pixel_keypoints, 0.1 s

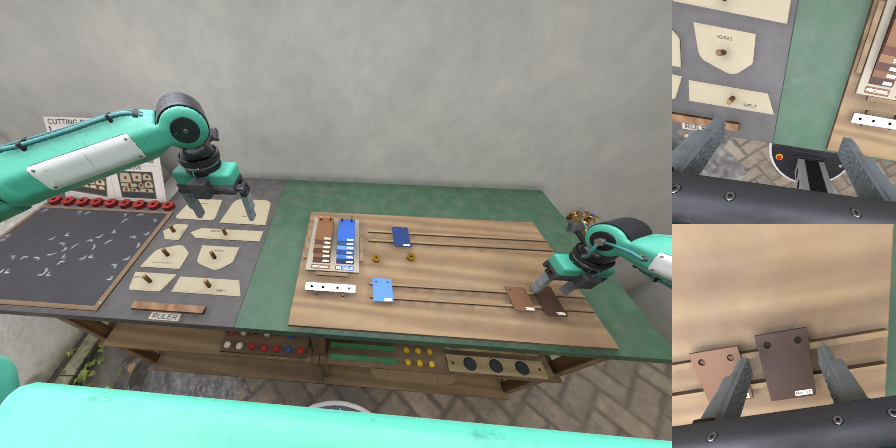R 570 171 636, 0 69 72, 100 5 -5, 64. L -250 -25 544, 0 69 72, 100 5 -5, 110. Base. Camera 1450, 0 -69 -72

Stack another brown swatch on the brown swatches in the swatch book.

R744557507 L369414500 B500500500
